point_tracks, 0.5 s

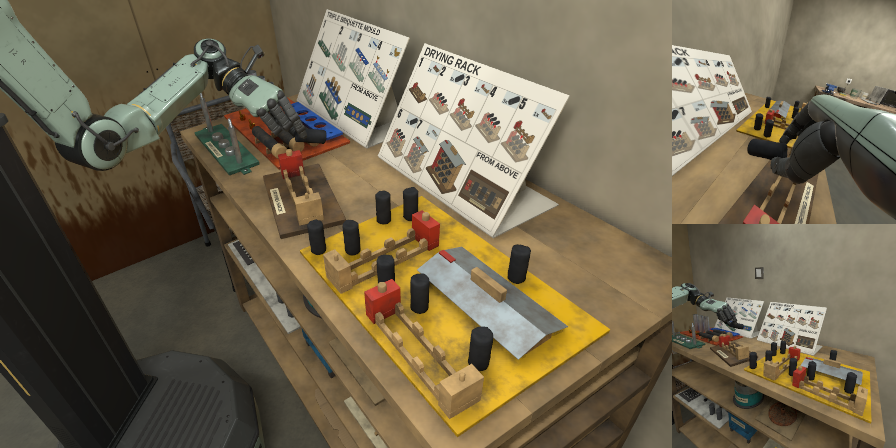R -89 -210 1100, 60 67 43, 39 22 -89, 14, tips 20 33 148, 21 78 150, 8 54 75, -14 52 67. Base. Camera 656, -9 -79 -61
0: (261.0, 88.7, 1.048)
1: (293.7, 130.2, 1.115)
2: (298.5, 130.9, 1.084)
3: (0.020, 0.033, 0.148)
4: (0.021, 0.078, 0.150)
5: (0.008, 0.054, 0.075)
6: (-0.014, 0.052, 0.067)
base: (0.000, 0.000, 0.000)

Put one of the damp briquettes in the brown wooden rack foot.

0: (228.4, 129.7, 1.090)
1: (272.3, 155.0, 1.152)
2: (273.5, 157.6, 1.135)
3: (0.022, 0.048, 0.144)
4: (0.023, 0.063, 0.146)
5: (0.008, 0.053, 0.076)
base: (0.000, 0.000, 0.001)
